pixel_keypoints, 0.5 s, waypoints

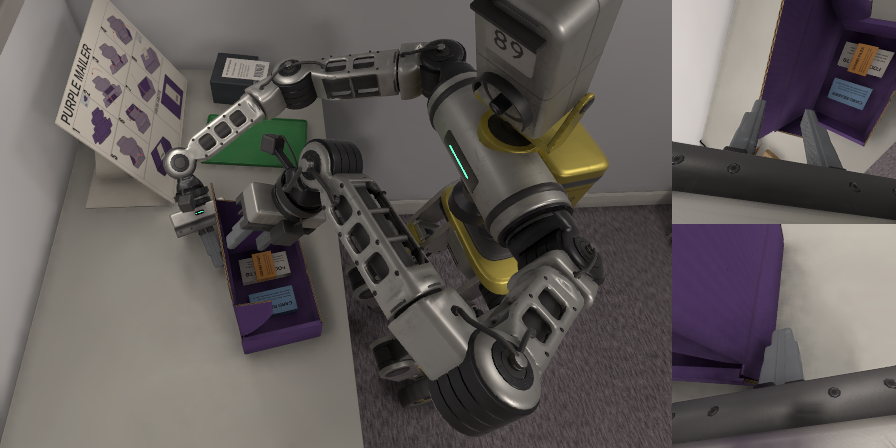R -243 76 948, 32 93 16, -88 35 -32, 0. L -131 25 691, -60 46 66, 76 8 64, 39. Base. Camera 892, 8 -54 -84

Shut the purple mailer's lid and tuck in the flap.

R360472500 L425385547400465526366453526 B500500500
